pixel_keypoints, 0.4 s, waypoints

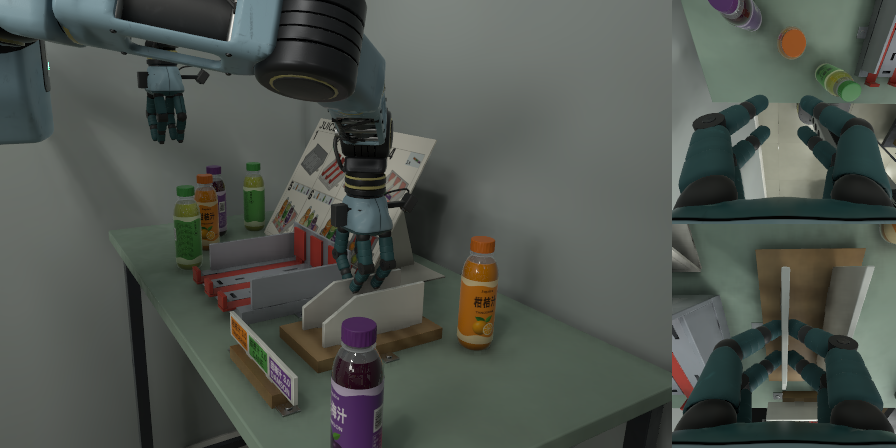R 40 85 879, -2 96 27, 50 24 -83, 0, tips 18 -6 130, 19 8 130, -19 8 130, -19 -7 130. L -340 -180 1174, -1 96 27, 50 24 -83, 30, tips 19 23 131, 19 -23 131, -19 -23 131, -19 23 131. Base. Camera 397, 1 -96 -27

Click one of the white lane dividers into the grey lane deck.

R523422488517537488524543488t500532475i500454453m500456455r500544454 L328274500335367498329363502t500499500i500500500m500500500r500500500 B500500500
